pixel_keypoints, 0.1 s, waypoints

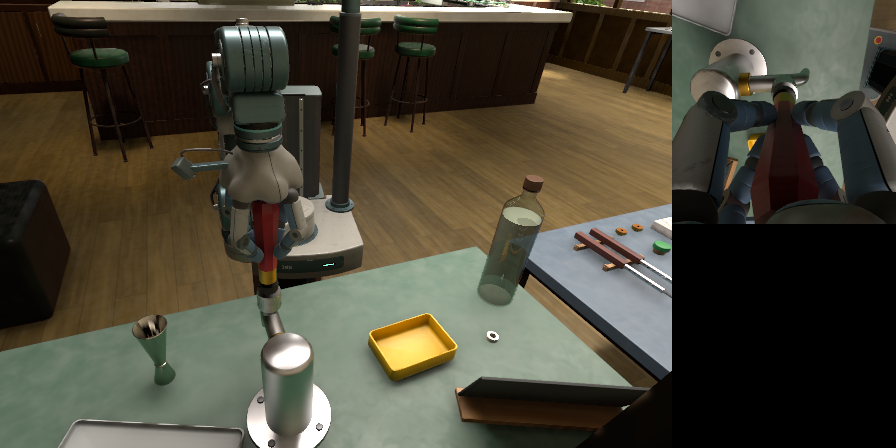R -106 29 603, -4 83 55, 45 -47 76, 28, tips 0 -23 157, 23 0 157, 0 25 158, -24 0 157. Base. Camera 1556, 4 -84 -55

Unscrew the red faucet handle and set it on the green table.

R425418501429536507429517493t500510496i486500494m500483492r514500494 B500500500
